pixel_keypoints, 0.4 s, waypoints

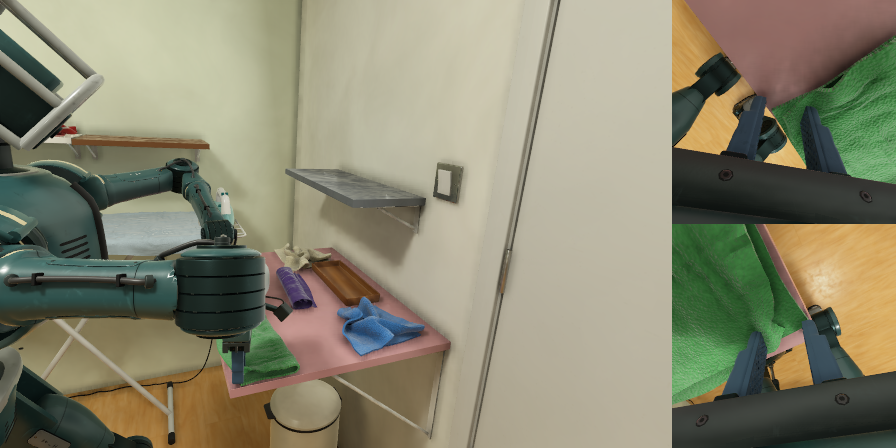R -187 281 734, -6 96 26, 15 26 -95, 34. L -283 224 926, -6 97 25, 93 14 -34, 34. Base. Camera 490, 7 -96 -26

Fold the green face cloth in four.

R403609489404685486402707493 L381548494390621497374614493 B500500500
